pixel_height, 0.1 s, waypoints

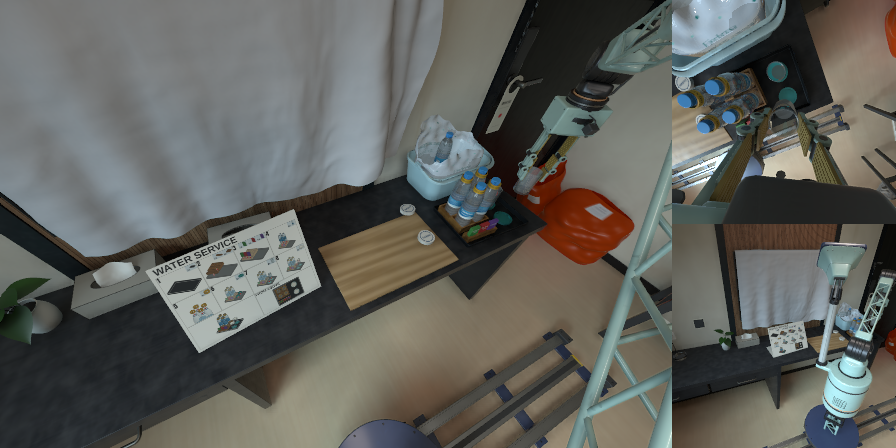R 679 573 722, -1 100 -1, 99 1 -13, 53. Base. Camera 820, 0 76 65, 100 0 0

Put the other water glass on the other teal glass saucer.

R517197128501500499497 B500500500
